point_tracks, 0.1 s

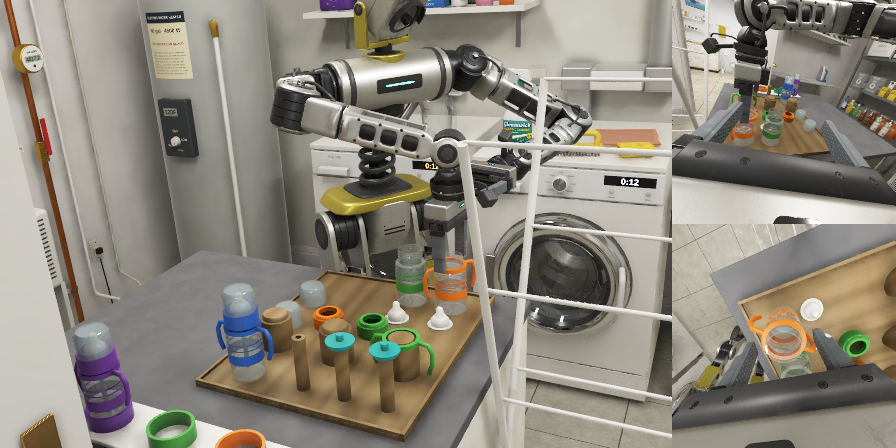R 213 62 1301, 7 93 35, -56 33 -76, 78. L 256 -72 1429, -72 31 -63, -69 -20 69, 110. Base. Camera 655, -8 -93 -36
0: (448.4, 195.3, 1.258)
1: (460.6, 246.9, 1.338)
2: (437.5, 266.1, 1.264)
10: (493.4, 172.6, 1.504)
11: (434.8, 182.7, 1.474)
12: (486.5, 193.4, 1.384)
base: (0.000, 0.000, 0.000)

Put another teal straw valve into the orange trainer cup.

0: (440.5, 182.8, 1.237)
1: (455.1, 236.9, 1.311)
2: (431.3, 254.5, 1.242)
10: (493.4, 172.4, 1.504)
11: (434.7, 182.5, 1.474)
12: (486.5, 193.2, 1.384)
